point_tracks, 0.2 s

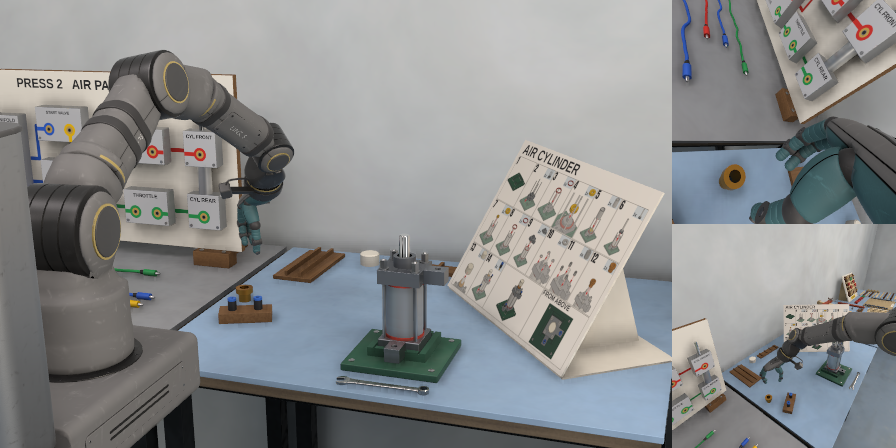R -148 34 1726, 4 96 27, -34 -24 91, 45, tips 13 11 104, 18 69 106, 4 68 106. Base. Camera 1414, -2 -96 -27
0: (246.7, 175.6, 1.694)
1: (255.9, 247.2, 1.697)
2: (246.1, 237.5, 1.756)
3: (0.013, 0.011, 0.104)
4: (0.018, 0.069, 0.106)
5: (0.004, 0.068, 0.106)
base: (0.000, 0.000, 0.000)

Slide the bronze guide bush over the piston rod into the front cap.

0: (239.0, 193.8, 1.720)
1: (248.3, 264.3, 1.723)
2: (236.6, 254.2, 1.781)
3: (0.013, 0.011, 0.105)
